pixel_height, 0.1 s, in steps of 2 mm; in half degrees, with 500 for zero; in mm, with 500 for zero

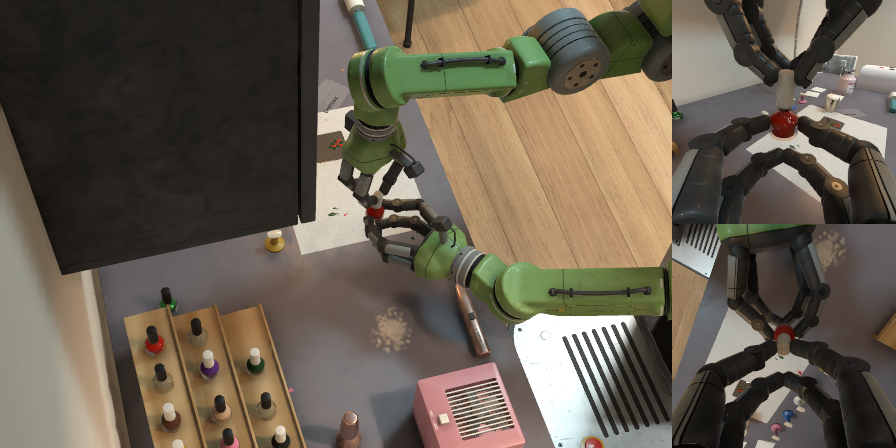R 88 1395 973, 0 100 0, -69 0 -72, 9, tips 18 -13 146, 18 13 146, -18 4 146, -18 -6 146. L 107 1463 955, -78 17 60, 61 0 79, 22, tips 18 18 146, 18 -20 146, -18 -5 145, -18 5 145. Camera 2319, 2 84 54, 100 -3 0

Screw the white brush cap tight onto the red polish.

R374184462500557500491t500517492i500476488m500476485r500524486 L379220428500500500485t500480491i500528487m500526484r500474484
